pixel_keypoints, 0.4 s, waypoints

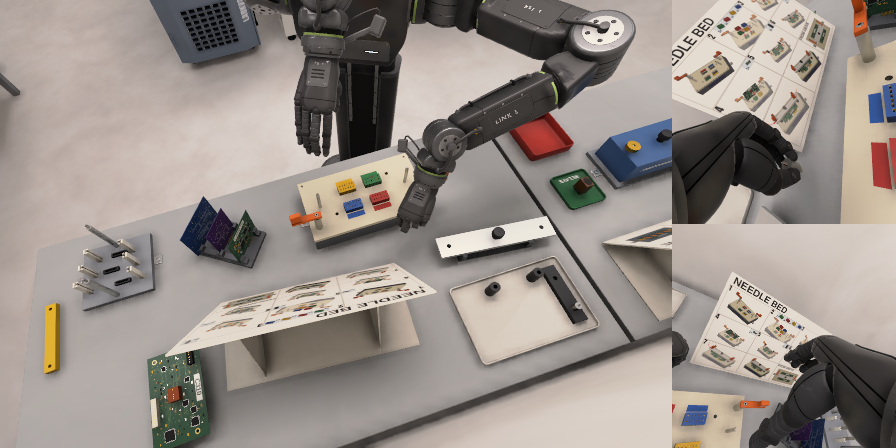R -11 -165 596, 6 46 89, -22 87 -44, 81, tips 13 -10 103, 18 89 104, 3 90 105, -11 90 102, -24 88 86. L 157 -5 773, 7 46 88, 50 -79 37, 6, tips 13 -28 104, 20 -47 105, 5 -47 106, -8 -36 47, -18 -35 42. Base. Camera 794, -7 -46 -89

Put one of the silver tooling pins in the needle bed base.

R486268500499325500486390500 L519430529522470523518481526t501488496i499506498m500506497r500500500l500500500 B500500500
